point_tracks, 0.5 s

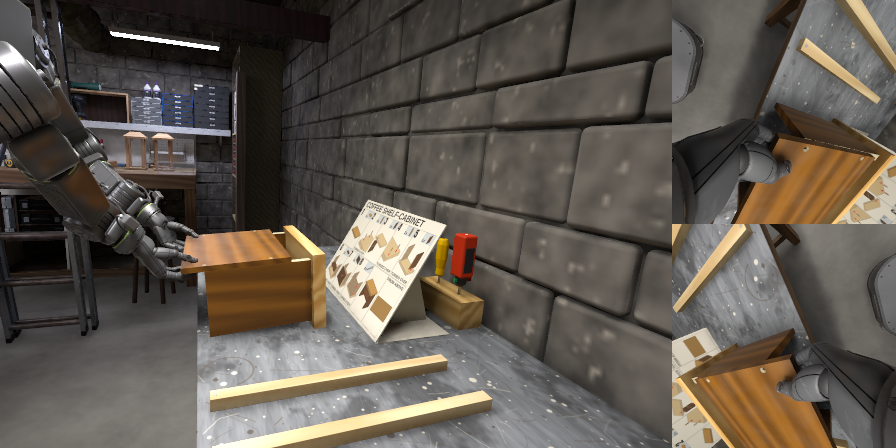R -304 73 795, 76 -7 65, 1 100 9, 6, tips 13 46 102, 18 65 106, 4 64 106, -10 63 102, -23 62 92. L -381 31 1011, 100 6 -2, 5 -96 -26, 6, tips 11 -43 102, 17 -61 105, 4 -62 106, -11 -60 102, -23 -74 92. Base. Camera 406, 5 -98 -19
0: (130.0, 265.4, 0.718)
1: (192.3, 251.3, 0.794)
2: (192.9, 263.2, 0.797)
3: (0.013, 0.046, 0.102)
4: (0.018, 0.065, 0.106)
5: (0.004, 0.064, 0.106)
6: (-0.010, 0.063, 0.102)
7: (-0.023, 0.062, 0.092)
10: (151.2, 231.9, 1.014)
11: (194.5, 229.9, 1.008)
12: (194.9, 239.1, 1.015)
13: (0.011, -0.043, 0.102)
14: (0.017, -0.061, 0.105)
15: (0.004, -0.062, 0.106)
16: (-0.011, -0.060, 0.102)
17: (-0.023, -0.074, 0.092)
base: (0.000, 0.000, 0.000)

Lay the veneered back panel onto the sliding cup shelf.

0: (129.9, 265.2, 0.718)
1: (192.2, 250.2, 0.794)
2: (192.9, 264.3, 0.797)
3: (0.012, 0.044, 0.103)
4: (0.018, 0.068, 0.106)
5: (0.004, 0.066, 0.106)
6: (-0.010, 0.065, 0.102)
7: (-0.023, 0.065, 0.092)
10: (151.1, 231.7, 1.015)
11: (194.3, 229.0, 1.008)
12: (194.9, 239.9, 1.016)
13: (0.011, -0.040, 0.102)
14: (0.017, -0.064, 0.105)
15: (0.004, -0.064, 0.106)
16: (-0.011, -0.063, 0.102)
17: (-0.023, -0.076, 0.091)
